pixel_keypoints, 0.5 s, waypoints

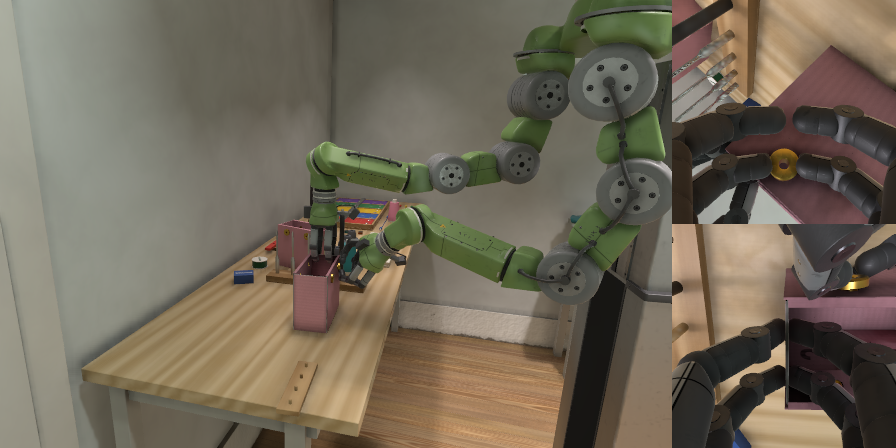R -33 87 1122, -2 97 26, -17 25 -95, 0, tips 18 -3 146, 18 8 146, -18 8 145, -18 -4 145. L 24 119 1090, -59 47 66, -5 80 -60, 3, tips 19 12 128, 18 -7 126, -18 -15 130, -18 16 131. Base. Camera 487, 2 -97 -25

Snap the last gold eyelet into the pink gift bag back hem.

R487483500487547500486551500t500510495i499484492m500485493r500514493 L537538501507575499508560503t500502500i500498501m500506497r500492496 B500500500
